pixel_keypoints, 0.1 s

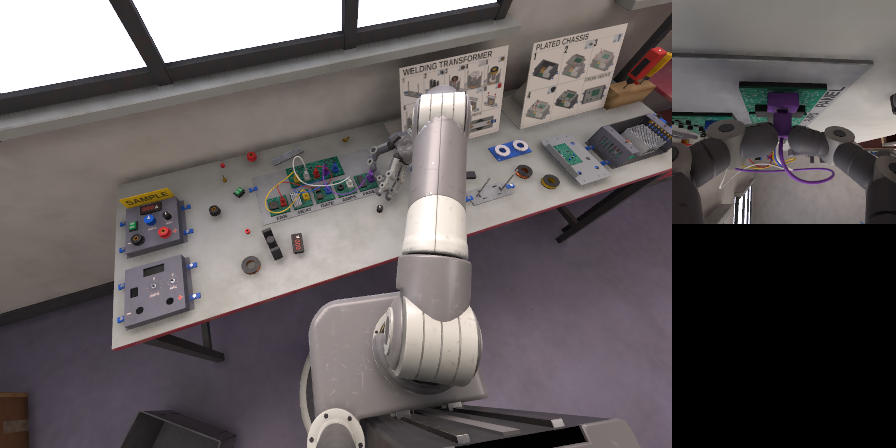R 131 -177 1033, -68 60 43, 37 78 -50, 7, tips 0 -17 159, 30 95 176, 0 13 160, -30 95 176. Base. Camera 852, 0 -50 -87

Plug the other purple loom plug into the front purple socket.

R561389504534423501537428506t500525482i500501500m500463470r500500500 B500500500
